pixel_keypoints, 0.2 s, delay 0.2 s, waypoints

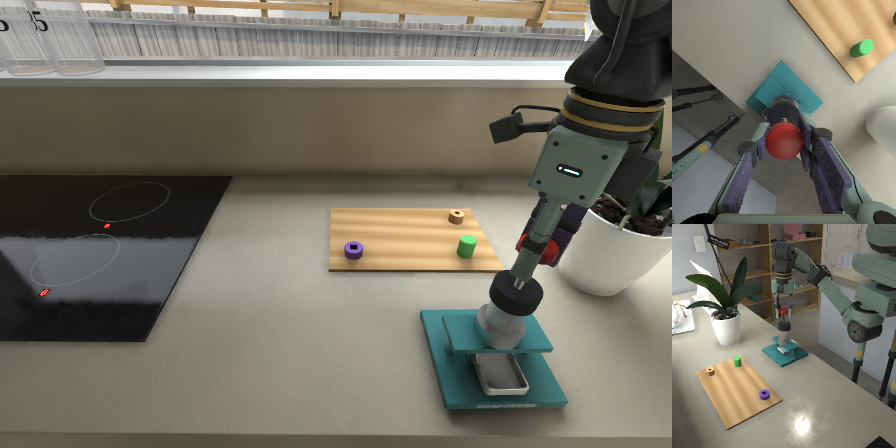R 221 34 360, 0 79 61, 72 -42 55, 35. Base. Head 16 37. Camera 454, 0 -80 -61

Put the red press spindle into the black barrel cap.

R744399499685544545704546457 B500500500 E500500
